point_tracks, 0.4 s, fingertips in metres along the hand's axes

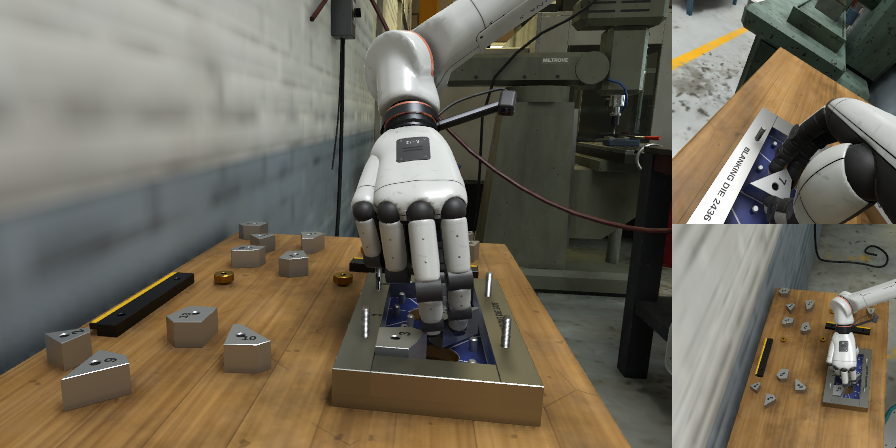R 111 87 536, 11 98 17, -17 18 -97, 28, tips 21 41 177, 34 88 178, 9 92 178, -14 61 80, -31 59 72. Base. Camera 243, 1 -98 -20
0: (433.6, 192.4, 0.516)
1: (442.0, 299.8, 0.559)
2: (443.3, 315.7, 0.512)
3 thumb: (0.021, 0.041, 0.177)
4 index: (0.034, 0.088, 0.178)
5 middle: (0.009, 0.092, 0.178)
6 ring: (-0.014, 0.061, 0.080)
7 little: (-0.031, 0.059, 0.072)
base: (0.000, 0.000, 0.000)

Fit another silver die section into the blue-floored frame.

0: (434.5, 176.5, 0.512)
1: (443.0, 284.9, 0.558)
2: (444.6, 301.3, 0.506)
3 thumb: (0.021, 0.038, 0.177)
4 index: (0.034, 0.090, 0.178)
5 middle: (0.009, 0.096, 0.178)
7 little: (-0.030, 0.059, 0.072)
